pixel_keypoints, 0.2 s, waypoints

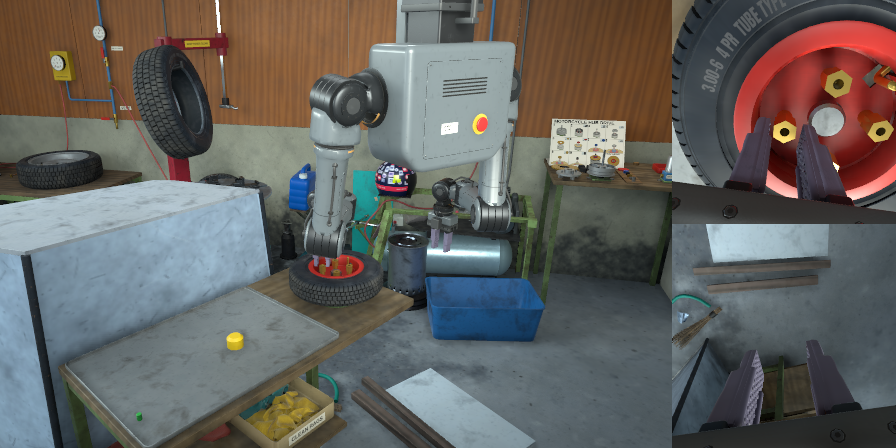R 367 78 1844, 0 93 36, 68 26 -69, 40. L -44 120 1678, 0 93 36, 99 4 -13, 26. Base. Camera 837, -1 -94 -35

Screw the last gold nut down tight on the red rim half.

R605484500 L485507503493560504478560501 B500500500
